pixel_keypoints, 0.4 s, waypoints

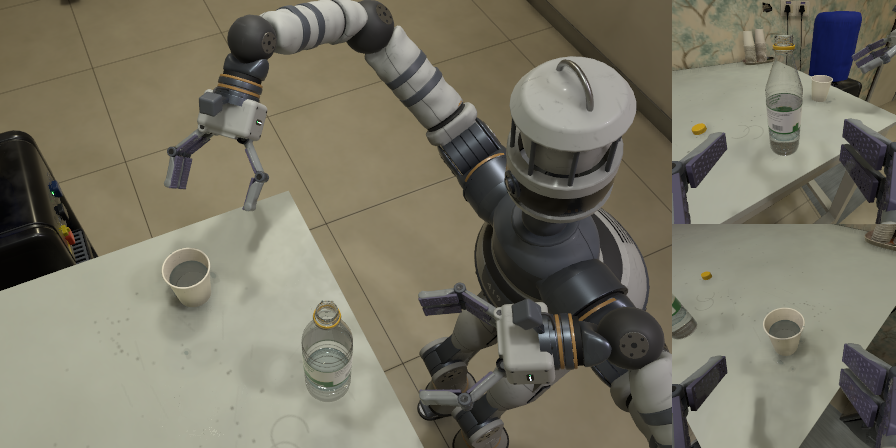R -181 -40 929, -27 96 9, -92 -28 26, 110. L 108 152 780, -95 11 29, 9 -81 58, 110. Camera 1923, 1 -58 -82

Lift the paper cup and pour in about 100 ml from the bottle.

done
